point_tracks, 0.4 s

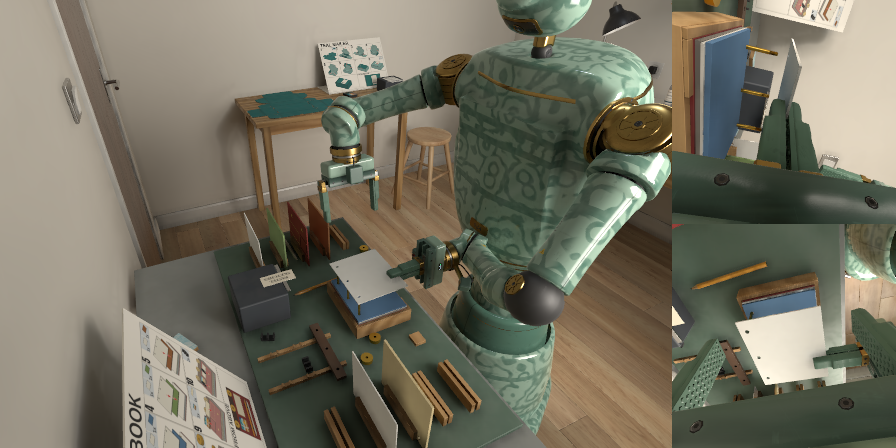R 35 -31 956, 9 91 40, 91 -24 34, 110. L 126 113 914, -91 27 -32, -6 -83 -55, 1. Base. Camera 699, -2 -84 -54
0: (345.9, 158.8, 0.908)
1: (324.3, 216.1, 0.934)
2: (374.9, 203.2, 0.978)
10: (437.4, 258.0, 0.952)
11: (392.2, 270.6, 0.908)
12: (392.0, 277.8, 0.920)
base: (0.000, 0.000, 0.000)

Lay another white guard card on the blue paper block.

0: (339.4, 158.7, 0.915)
1: (326.0, 213.3, 0.949)
2: (360.9, 204.5, 0.979)
10: (437.4, 260.0, 0.954)
11: (392.1, 272.9, 0.912)
12: (392.0, 279.8, 0.923)
